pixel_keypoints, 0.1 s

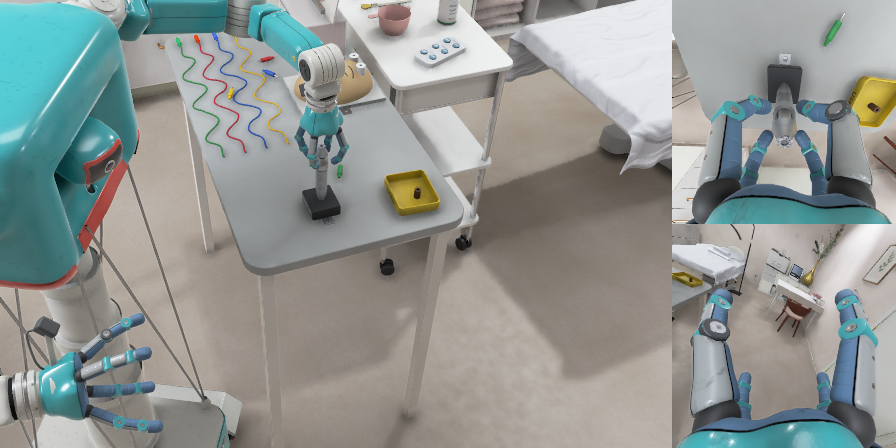R -248 192 961, 95 -15 28, 27 87 -42, 126, tips 0 -73 123, 72 0 123, 0 72 123, -72 0 123. L -30 -140 1512, -1 71 70, 37 -65 67, 41, tips 0 27 123, 27 0 123, 0 -27 123, -27 0 123. Base. Camera 1961, 2 -71 -70

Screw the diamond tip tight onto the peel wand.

R212748500 L485325499483384498486409501t500496500i496500500m500505500r504500500 B500500500
